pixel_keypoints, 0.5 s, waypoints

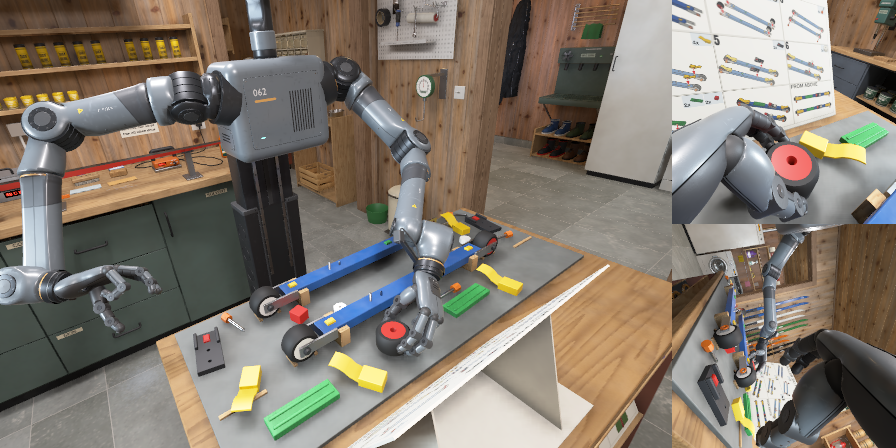R -398 164 709, 77 63 -9, 64 -76 16, 79, tips 17 -1 123, 28 95 125, 6 94 125, -13 40 66. L 121 219 713, -62 78 12, -34 -40 85, 63, tips 15 -6 124, 27 -86 125, 6 -86 125, -13 -40 63. Base. Camera 576, -6 -89 -45

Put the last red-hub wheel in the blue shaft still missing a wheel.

R258563501281652500319591501t500500500i500500500m500500500r500500500 L597533535560593537573617552t504473497i499514499m500514498r500500496 B500500500
